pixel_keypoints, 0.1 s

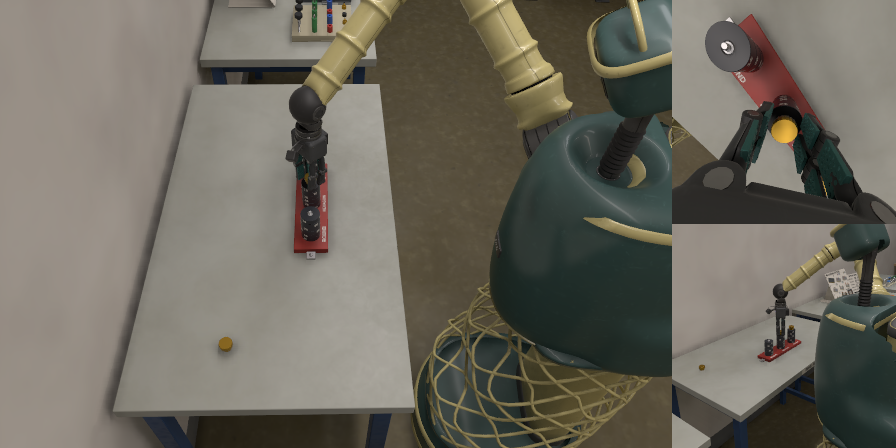R -67 -128 1433, -1 64 77, -64 -60 49, 38. Base. Camera 1153, 1 -64 -77

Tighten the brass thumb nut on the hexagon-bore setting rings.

R472376500484432505464423495
